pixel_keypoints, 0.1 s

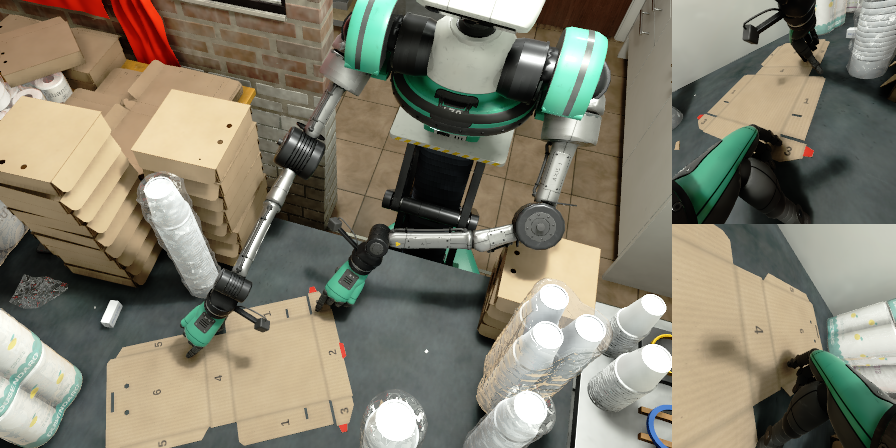R -305 262 1243, -19 26 95, -63 71 -31, 73, tips 15 -13 123, 15 108 123, 6 44 74, -10 40 66, -21 39 60. L -13 165 1300, -19 30 93, 55 -76 36, 70, tips 15 13 123, 16 -102 125, 6 -43 74, -10 -40 66, -21 -39 60. Base. Camera 1192, -2 -55 -83

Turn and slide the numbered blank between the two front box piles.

R366664504384643504354692504t500500500i504506497m500500501r500500500l500500500 L499580512499574509483611515t499500501i500510502m500500500r500500500l500500500 B500500500
